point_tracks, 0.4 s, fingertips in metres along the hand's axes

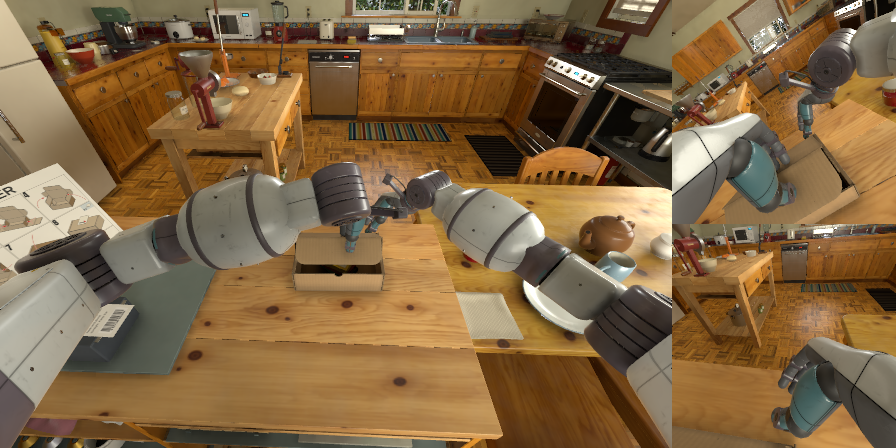R 108 5 895, -54 70 47, 14 -47 87, 33, tips 22 31 153, 30 84 155, 6 85 155. L 33 32 678, 1 71 70, -2 70 -71, 32, tips 22 -32 153, 30 -84 155, 6 -84 155. Base. Head 9 41. Camera 647, 0 -75 -66
0: (393.0, 196.5, 0.840)
1: (368.7, 228.7, 0.872)
2: (369.3, 220.8, 0.918)
3 thumb: (0.022, 0.031, 0.153)
4 index: (0.030, 0.084, 0.155)
5 middle: (0.006, 0.085, 0.155)
10: (350.4, 197.8, 0.594)
11: (349.1, 244.6, 0.660)
12: (348.8, 228.7, 0.697)
13 thumb: (0.022, -0.032, 0.153)
14 index: (0.030, -0.084, 0.155)
15 middle: (0.006, -0.084, 0.155)
base: (0.000, 0.000, 0.000)
head: (0.151, 0.720)

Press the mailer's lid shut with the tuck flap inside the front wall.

0: (393.5, 196.4, 0.839)
1: (369.2, 228.7, 0.872)
2: (369.8, 220.8, 0.918)
3 thumb: (0.021, 0.031, 0.153)
4 index: (0.030, 0.085, 0.155)
10: (350.7, 197.9, 0.593)
11: (349.4, 244.7, 0.659)
12: (349.1, 228.9, 0.696)
13 thumb: (0.021, -0.031, 0.153)
